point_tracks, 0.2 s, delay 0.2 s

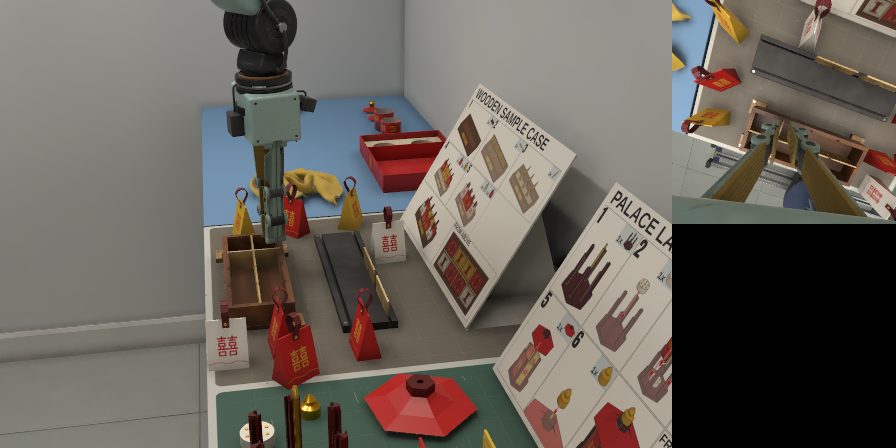R -107 4 1430, 3 92 40, 35 37 -86, 16. Camera 651, -3 -92 -40
0: (267.6, 157.9, 1.382)
1: (268.8, 221.4, 1.445)
2: (274.9, 229.3, 1.414)

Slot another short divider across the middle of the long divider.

0: (290.1, 152.6, 1.376)
1: (287.1, 217.5, 1.436)
2: (299.7, 223.8, 1.410)
